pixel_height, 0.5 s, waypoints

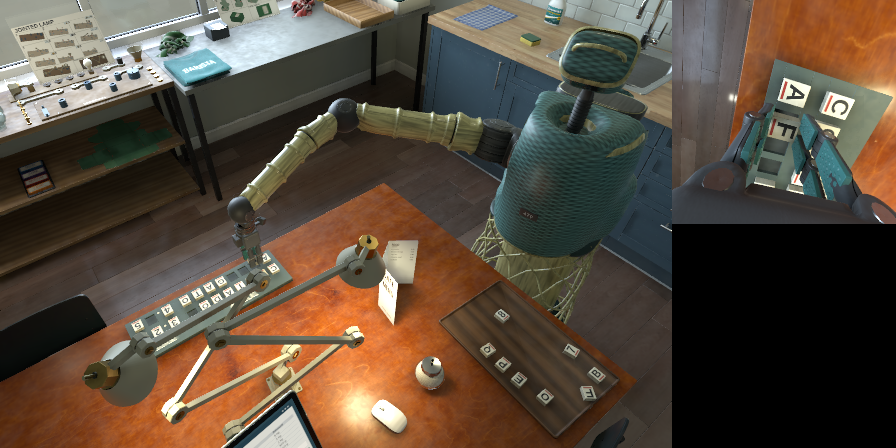R -334 1242 1088, 0 100 0, 59 0 -81, 35. Base. Camera 1301, -2 71 71, 100 3 0

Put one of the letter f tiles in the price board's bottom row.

R253258048500500500486 B500500500
